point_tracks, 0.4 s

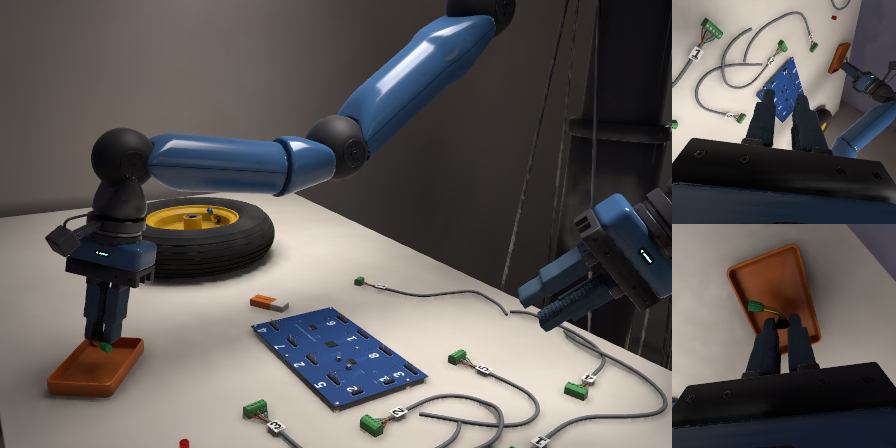R -299 136 794, -18 97 18, -97 -21 14, 14. L 206 81 620, -72 57 38, -66 -73 -16, 22. Base. Camera 1222, 2 -96 -29
0: (113.4, 239.2, 0.773)
1: (114.8, 332.1, 0.792)
2: (90.3, 325.9, 0.796)
10: (650.3, 236.5, 0.574)
11: (527.3, 288.7, 0.617)
12: (553.0, 318.8, 0.623)
base: (0.000, 0.000, 0.000)

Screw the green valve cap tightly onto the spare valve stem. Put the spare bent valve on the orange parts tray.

0: (112.3, 256.8, 0.777)
1: (108.5, 347.5, 0.797)
2: (94.4, 343.8, 0.800)
10: (650.3, 236.3, 0.574)
11: (527.3, 288.8, 0.617)
12: (553.1, 318.8, 0.623)
